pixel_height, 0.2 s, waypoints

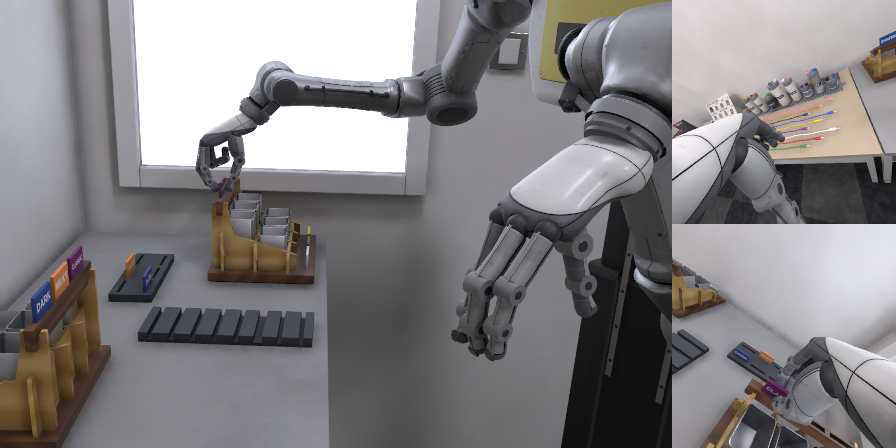R -217 369 1347, 0 100 -9, -100 0 -5, 10, tips 16 36 134, 25 63 135, 7 62 135, -11 46 62. L 164 237 506, 0 100 0, 85 0 53, 104, tips 9 10 133, 25 -112 135, 6 -113 135, -11 -113 131. Base. Camera 560, 1 31 95, 100 -4 0

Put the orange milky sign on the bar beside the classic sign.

R220181195500500500502t500500500i500501500m500502500r500497507 L527313322 B500500500
